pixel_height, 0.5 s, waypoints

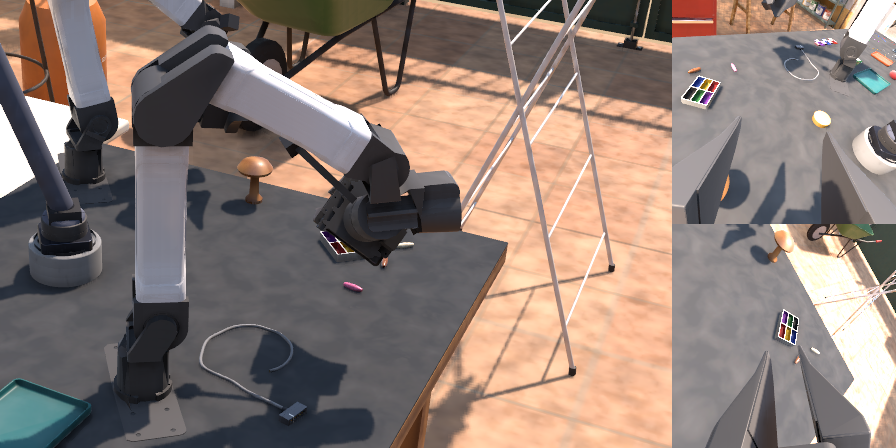R 36 655 1316, -11 51 86, 53 -70 48, 26. L -126 653 1597, 32 34 -88, -92 -13 -38, 75. Camera 820, 3 46 89, 100 -7 0

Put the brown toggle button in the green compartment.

R349200149490458455500
